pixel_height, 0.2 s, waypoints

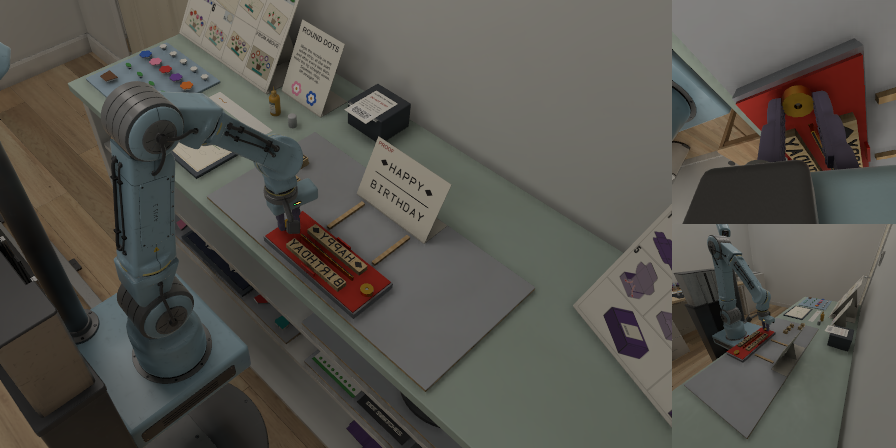R -111 1040 945, 1 100 0, 86 0 51, 24. Camera 1087, 0 74 67, 100 0 0

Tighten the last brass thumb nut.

R282221046501548500490
